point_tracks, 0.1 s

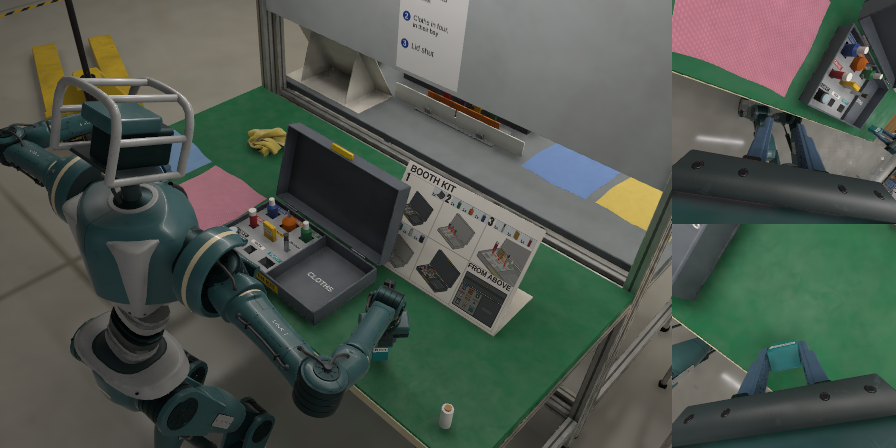R 105 281 1555, -3 55 84, 100 -4 5, 39. L -484 -137 1861, 40 83 40, 77 -7 -63, 30. Base. Camera 2094, 1 -76 -65
0: (383.5, 319.6, 1.455)
1: (366.7, 341.6, 1.553)
2: (391.5, 340.5, 1.557)
10: (143.0, 137.8, 1.814)
11: (170.1, 173.9, 1.845)
12: (159.3, 175.9, 1.877)
base: (0.000, 0.000, 0.000)

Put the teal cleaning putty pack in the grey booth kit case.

0: (382.4, 312.4, 1.450)
1: (366.3, 334.9, 1.549)
2: (389.7, 333.9, 1.552)
10: (143.0, 137.8, 1.814)
11: (170.1, 173.9, 1.846)
12: (159.3, 175.9, 1.877)
